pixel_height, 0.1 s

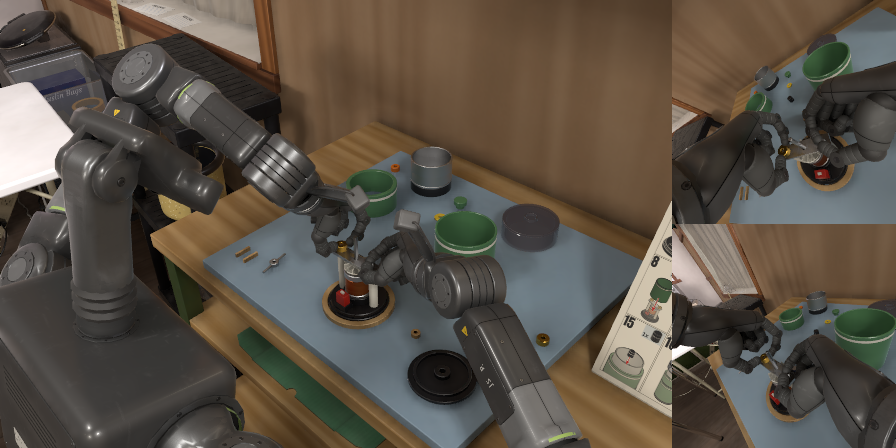R 1 640 768, -77 57 29, 35 -1 94, 0, tips 19 40 105, 19 53 105, 7 44 65, -10 42 59, -22 40 53. L -32 636 809, 0 100 0, -51 0 -86, 1, tips 10 -36 106, 26 -60 109, 7 -44 70, -10 -41 63, -21 -40 56. Base. Camera 745, -4 59 81, 100 6 0

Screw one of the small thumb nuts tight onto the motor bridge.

R363272097499500500501t498500500i499501502m500500500r500500501l501500501 L339249108500500500499t496499499i502501499m500500500r500500500l500500499 B500500500
